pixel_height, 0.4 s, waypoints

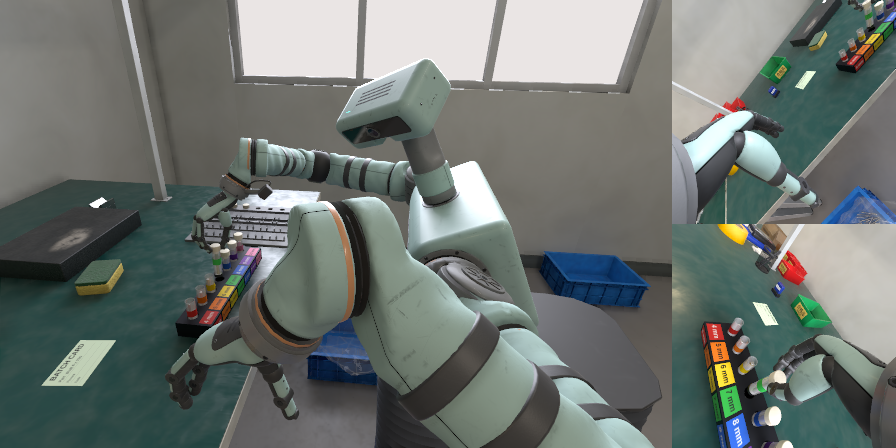R -248 381 666, 0 100 -7, -89 -3 -45, 14, tips 13 26 104, 20 52 105, 5 52 105. L -87 301 235, 0 100 0, 98 0 -20, 81, tips 13 10 103, 18 -89 104, 3 -90 105. Base. Camera 494, 1 44 90, 100 -1 0

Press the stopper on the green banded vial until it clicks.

R214246112506500500486t500511497i499495499m500494497 L238399194 B500500500
